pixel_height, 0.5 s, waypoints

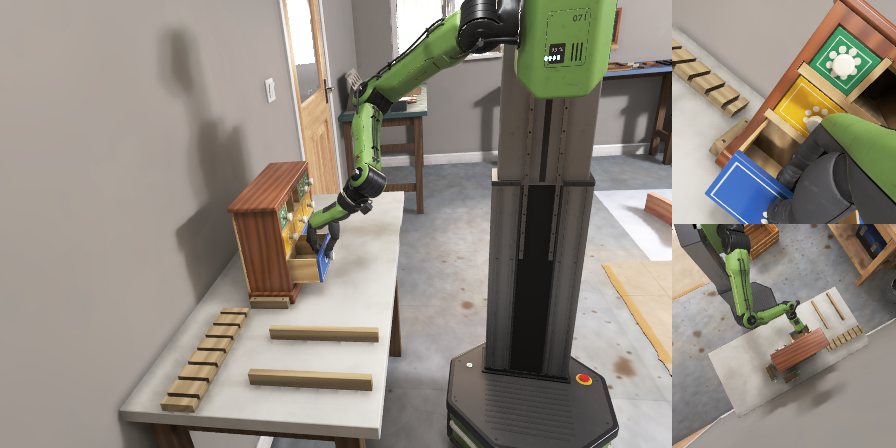R -96 553 1027, -15 99 2, -99 -15 6, 2, tips 16 38 124, 21 55 126, 5 54 125, -12 54 121. Base. Camera 663, -5 42 91, 99 11 0

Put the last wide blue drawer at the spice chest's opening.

R314250110500499503498t503533483i499477490m500491495r500498499 B500500500
